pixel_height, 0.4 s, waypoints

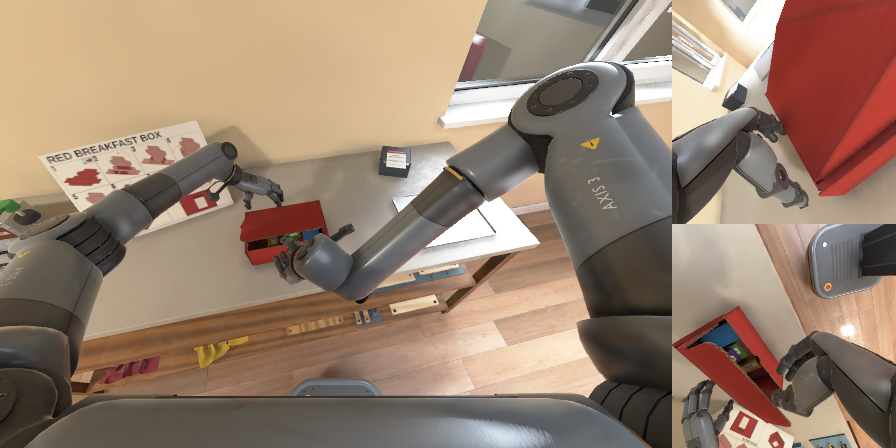R -121 492 311, -61 27 74, 7 95 -30, 22, tips 16 27 123, 25 66 125, 6 66 124, -14 66 121. L -244 590 545, -5 99 13, -99 -3 -17, 85, tips 17 4 124, 28 -98 124, 6 -97 124, -17 -98 121. Base. Head 0 52. Camera 669, 0 79 62, 100 0 0

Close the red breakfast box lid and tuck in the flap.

R286243189499500500509t500496500i500505500m500505500r499506500 L263204078500500500501t500500500i500500501m500500500r500500500 B500500500
